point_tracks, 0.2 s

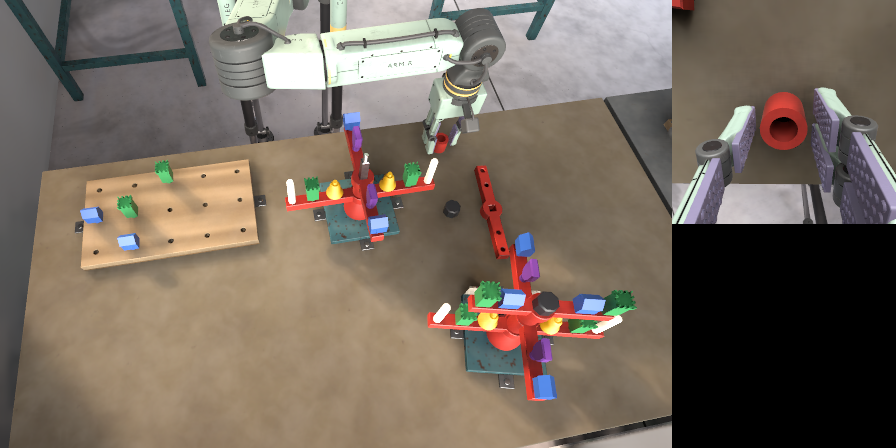R 214 -174 933, -3 45 89, -98 16 -11, 39. Camera 776, 2 -46 -89
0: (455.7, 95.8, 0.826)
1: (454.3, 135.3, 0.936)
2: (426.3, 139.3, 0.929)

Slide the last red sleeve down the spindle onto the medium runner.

0: (455.8, 95.7, 0.825)
1: (445.8, 136.5, 0.933)
2: (435.0, 138.0, 0.931)
